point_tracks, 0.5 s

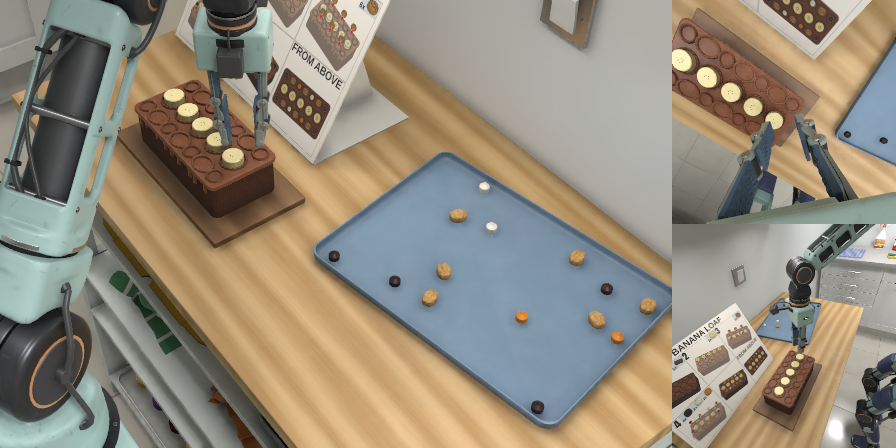R -130 -132 1405, 0 69 73, 100 4 -4, 35. Base. Camera 1066, 0 -69 -72
0: (235.1, 58.8, 1.318)
1: (222.1, 127.3, 1.406)
2: (261.0, 128.8, 1.404)
base: (0.000, 0.000, 0.000)

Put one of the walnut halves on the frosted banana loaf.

0: (324.3, 64.2, 1.307)
1: (305.2, 134.4, 1.393)
2: (344.6, 134.1, 1.394)
